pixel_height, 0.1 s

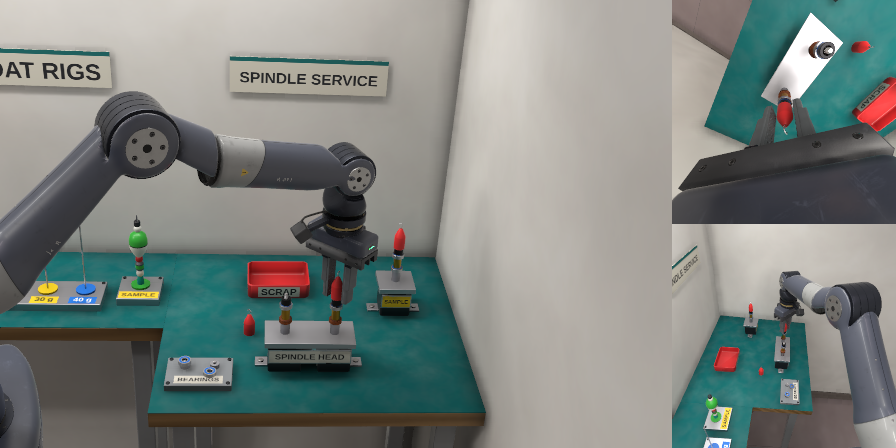R 47 773 1194, -1 100 -1, -81 -1 58, 27. Base. Camera 921, 3 48 88, 100 -6 0

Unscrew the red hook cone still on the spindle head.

R337291148500531499500 B500500500
